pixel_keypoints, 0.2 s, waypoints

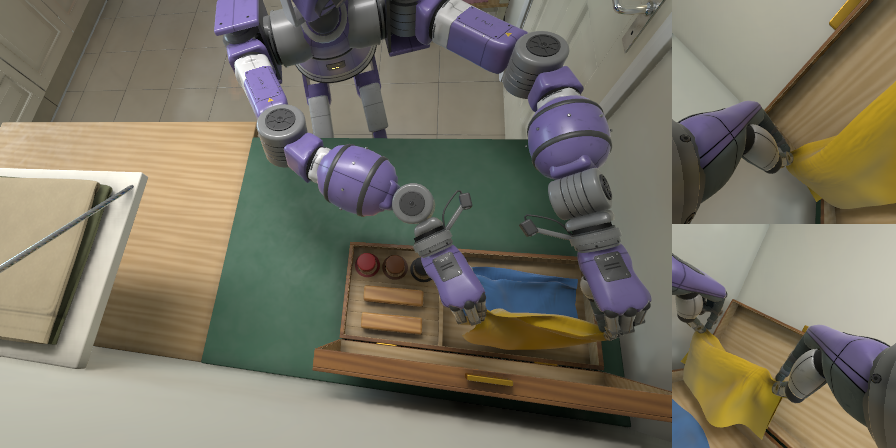R 244 159 603, 46 75 47, 7 50 -86, 1, tips 16 29 124, 18 44 123, 6 45 63, -10 43 56. L 434 169 565, 37 80 47, 7 -53 85, 0, tips 15 -39 123, 16 -53 124, 7 -45 63, -10 -43 56. Base. Camera 838, -17 -34 -92

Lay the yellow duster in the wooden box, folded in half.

R618577539637641533640650541t501517495i503486493m500500500r500500500 L760587540757655541765674535t501487495i502512495m500501501r500501500 B501500500
